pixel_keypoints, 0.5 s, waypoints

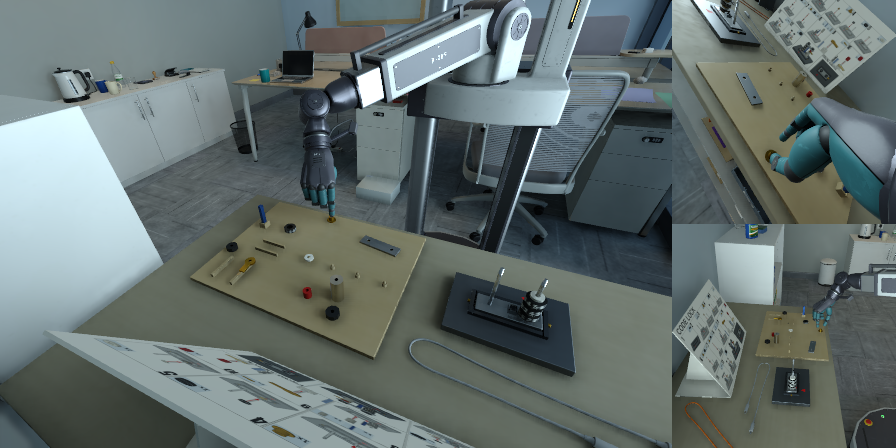R -10 -40 722, 15 80 58, -3 59 -81, 8, tips 15 28 122, 15 67 123, 6 36 87, -9 31 78, -18 32 70. Base. Camera 443, -6 -81 -59

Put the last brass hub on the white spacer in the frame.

R485418526494482519493488528t500505501i500497500m500500500r500500499l500500500 B500500500
